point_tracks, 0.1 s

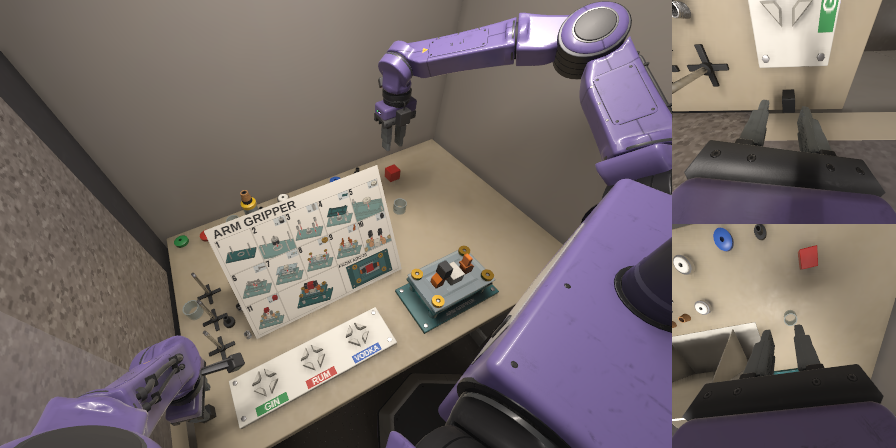R 157 -225 847, 7 64 77, 90 -38 23, 30. L -267 353 607, -8 67 74, 23 73 -64, 42. Base. Camera 747, -7 -64 -77
0: (395.1, 100.8, 0.755)
1: (383.8, 144.5, 0.841)
2: (399.2, 138.8, 0.853)
10: (182.8, 384.2, 0.518)
11: (199.4, 418.9, 0.587)
12: (201.0, 384.5, 0.626)
base: (0.000, 0.000, 0.000)

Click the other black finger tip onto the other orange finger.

0: (395.0, 100.8, 0.755)
1: (383.8, 144.6, 0.841)
2: (399.2, 138.8, 0.853)
10: (179.7, 389.0, 0.522)
11: (198.1, 424.3, 0.589)
12: (193.4, 392.0, 0.626)
